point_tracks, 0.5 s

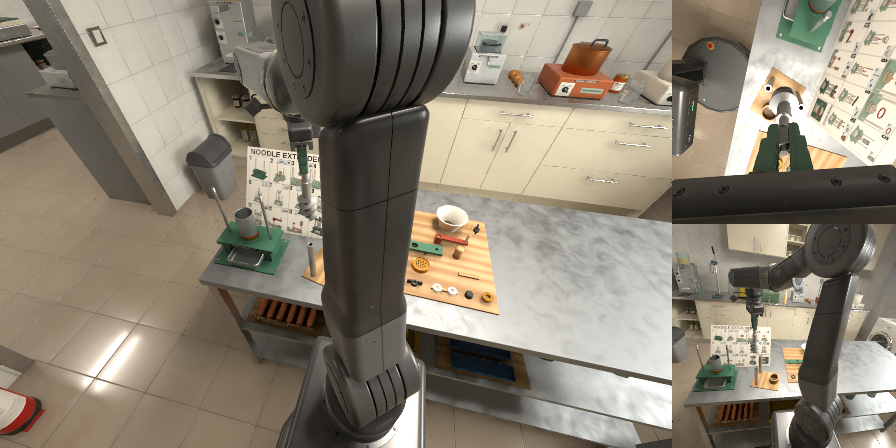R -78 -137 649, 1 71 71, -16 -70 70, 9. Base. Head 13 45. Camera 762, 0 -71 -71
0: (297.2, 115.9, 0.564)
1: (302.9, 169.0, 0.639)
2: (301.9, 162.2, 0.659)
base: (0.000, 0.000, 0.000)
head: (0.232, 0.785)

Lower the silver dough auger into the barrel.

0: (233.3, 75.1, 0.551)
1: (249.6, 132.5, 0.631)
2: (244.4, 129.9, 0.641)
